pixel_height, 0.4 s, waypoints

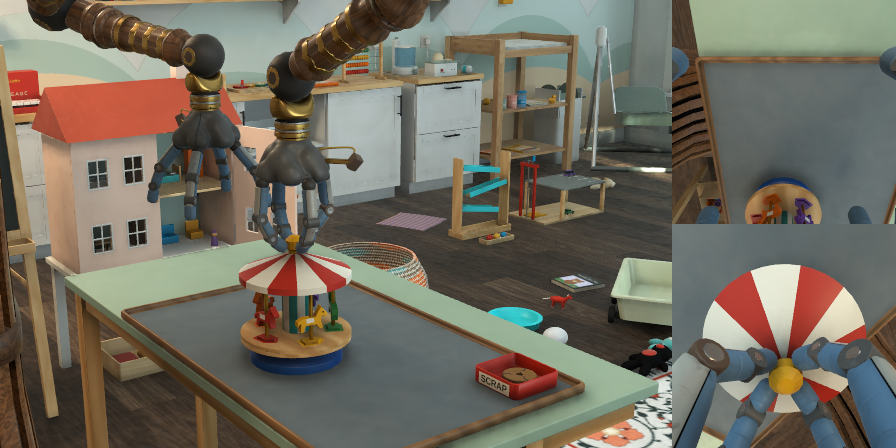R -75 457 1588, 0 100 -1, -88 0 -48, 26, tips 0 -23 178, 25 -1 178, -1 23 178, -21 0 178. L -255 445 1849, 0 100 0, 18 0 98, 195, tips 0 117 175, 117 0 175, 0 -117 175, -117 0 175. Camera 679, 0 26 97, 100 1 0

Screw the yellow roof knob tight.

R293240222500571500485t500510495i483501491m500484491r515500491 L208198234500500500500t500500500i500500500m500500500r500500500
